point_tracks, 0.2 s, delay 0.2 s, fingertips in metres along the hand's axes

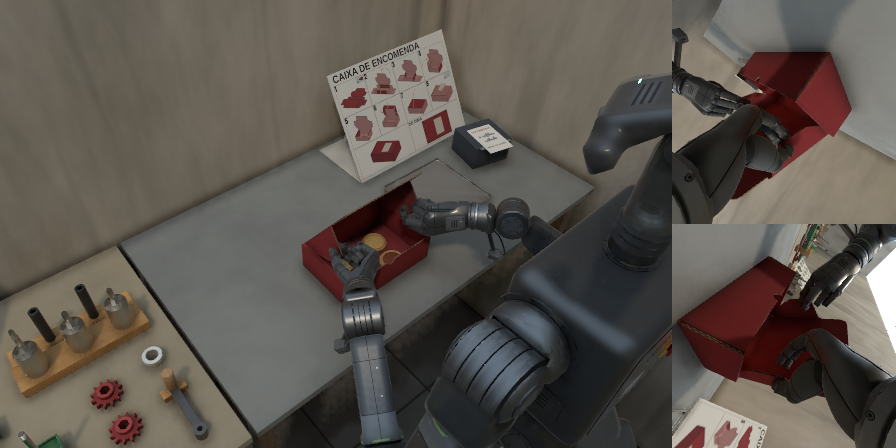R 171 -35 1246, -59 -41 69, -80 43 -43, 22, tips 15 26 125, 23 63 125, 8 63 124, -10 41 60, -22 40 55. L 1 56 1153, -60 -58 55, -72 10 -68, 0, tips 19 -42 122, 23 -56 124, 5 -50 122, -10 -43 56, -22 -42 51. Base. Camera 1838, 0 -71 -71
0: (449.7, 229.8, 1.163)
1: (417.5, 203.8, 1.255)
2: (403.7, 211.6, 1.237)
3 thumb: (0.015, 0.026, 0.125)
4 index: (0.023, 0.063, 0.125)
5 middle: (0.008, 0.063, 0.124)
6 ring: (-0.010, 0.041, 0.060)
7 little: (-0.022, 0.040, 0.055)
10: (372.1, 286.4, 1.087)
11: (332.1, 250.3, 1.146)
12: (339.0, 249.1, 1.160)
13 thumb: (0.019, -0.042, 0.122)
14 index: (0.023, -0.056, 0.124)
15 middle: (0.005, -0.050, 0.122)
16 ring: (-0.010, -0.043, 0.056)
17 little: (-0.022, -0.042, 0.051)
base: (0.000, 0.000, 0.000)

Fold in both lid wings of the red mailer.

0: (467.1, 237.2, 1.153)
1: (434.6, 209.6, 1.248)
2: (416.2, 221.1, 1.223)
3 thumb: (0.015, 0.015, 0.124)
4 index: (0.023, 0.074, 0.125)
5 middle: (0.007, 0.074, 0.125)
6 ring: (-0.010, 0.041, 0.065)
7 little: (-0.021, 0.039, 0.059)
10: (363.0, 291.2, 1.080)
11: (329.6, 251.6, 1.148)
12: (337.2, 251.2, 1.161)
13 thumb: (0.011, -0.071, 0.105)
14 index: (0.019, -0.035, 0.113)
15 middle: (0.005, -0.048, 0.121)
16 ring: (-0.011, -0.042, 0.056)
17 little: (-0.021, -0.042, 0.051)
